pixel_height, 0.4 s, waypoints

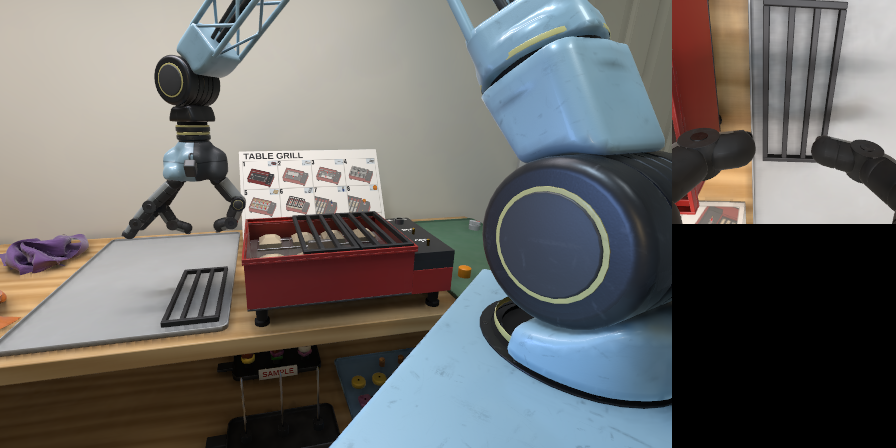R -266 224 676, -1 100 -1, -98 -1 -21, 40, tips 0 -33 158, 30 124 157, 0 30 160, -30 122 160. Base. Camera 372, 0 30 95, 100 0 0

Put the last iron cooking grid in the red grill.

R196271057501499502501t500500501i500500500m500500500r500504496 B500500500
